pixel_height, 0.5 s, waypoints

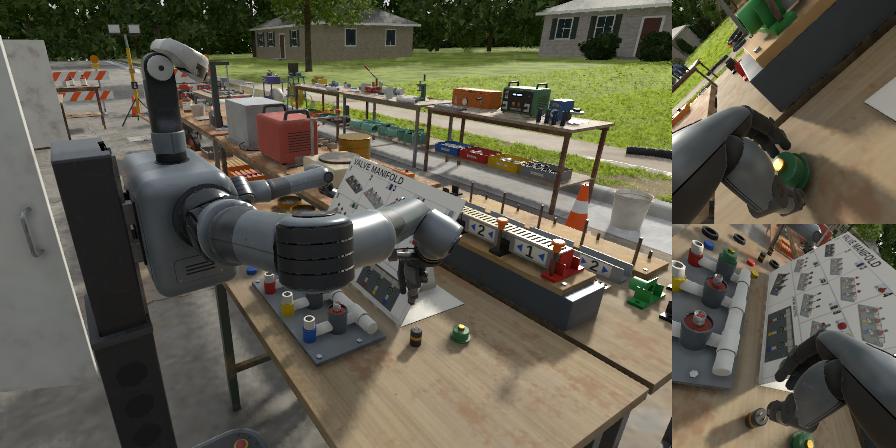R 166 517 815, 0 100 0, -10 0 100, 25, tips 17 26 124, 25 67 124, 6 67 125, -13 40 66. L 21 638 1568, 1 100 -1, -91 0 -42, 50, tips 17 -13 123, 27 -80 125, 6 -80 125, -13 -40 67. Base. Camera 665, 0 39 92, 100 0 0

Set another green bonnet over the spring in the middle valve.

R408292147500500500501t500499500i500499500m500500500r500500500 L341217027500500500483t500492500i499510500m500510500r500500500 B500500500
